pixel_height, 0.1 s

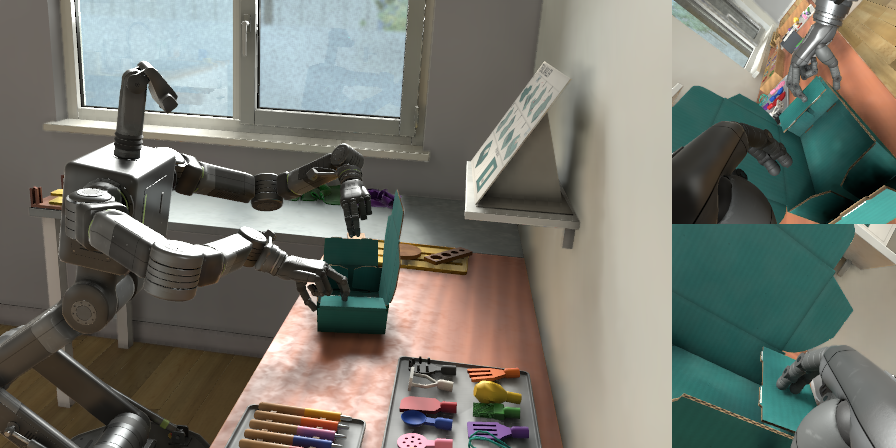R 10 661 1495, 47 88 2, 88 -46 -16, 62, tips 15 10 124, 23 84 126, 7 89 124, -10 41 64, -22 40 58. L 72 580 1762, 20 94 -29, 2 29 96, 56, tips 15 -11 124, 24 -82 126, 6 -82 125, -10 -40 64, -22 -40 58. Base. Camera 731, 1 30 95, 100 -4 0

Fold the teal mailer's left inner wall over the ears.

R327303062501500502498t500501500i500500500m499497501r500500500l501499501 L350227145472502507499t500500500i500500500m500500500r500500502l500500500 B500500500
